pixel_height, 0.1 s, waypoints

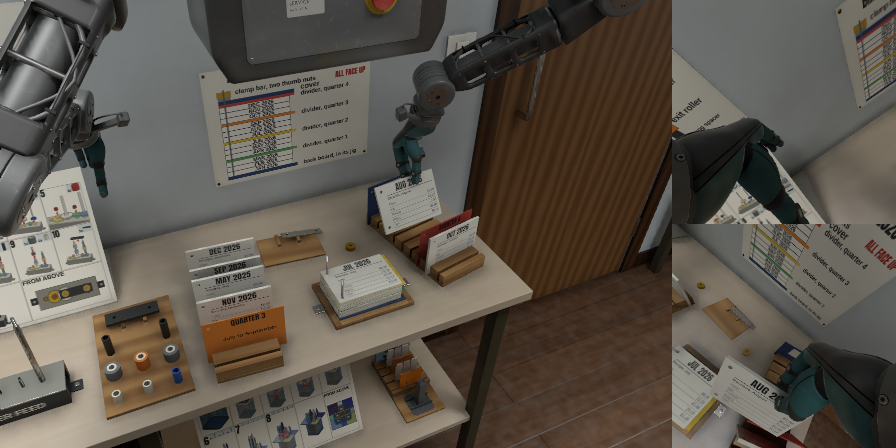R 167 693 1058, 20 92 -34, -44 39 81, 0, tips 15 39 124, 23 54 126, 7 54 125, -11 43 56. L -463 620 955, 0 100 0, 39 0 -92, 96, tips 15 12 123, 21 -106 124, 4 -106 125, -13 -107 122. Base. Camera 915, 0 61 79, 100 0 0

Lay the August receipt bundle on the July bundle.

R400186215476503486499t502521492i498488495m499490495r500500500 L099175295 B500500500
